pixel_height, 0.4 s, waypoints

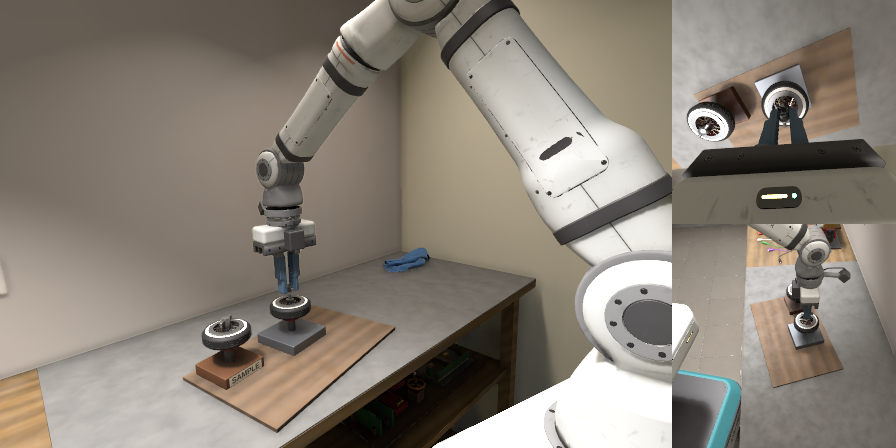R -102 242 676, 0 100 0, 79 0 62, 14. Camera 362, -1 18 98, 100 4 0

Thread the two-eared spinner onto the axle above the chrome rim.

R289289109500501500490
